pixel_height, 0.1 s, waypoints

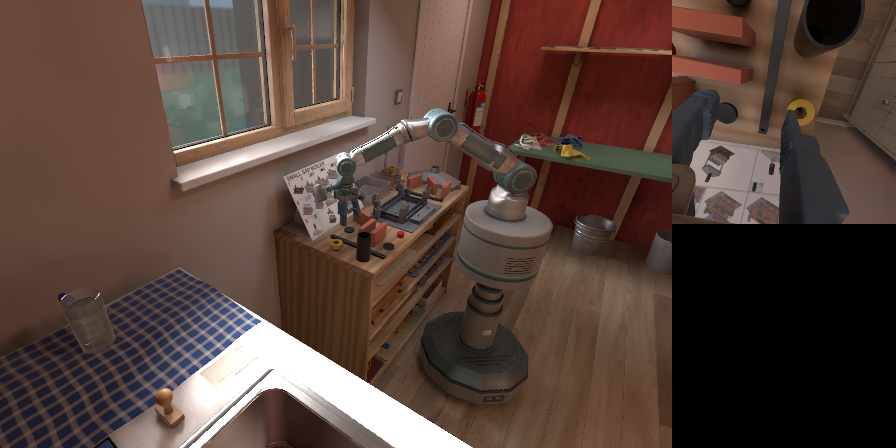R 40 703 1301, 0 100 0, -68 0 -73, 74. Base. Camera 822, 0 48 88, 100 -1 0

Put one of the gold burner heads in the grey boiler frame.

R331233087499489501500 B500500500
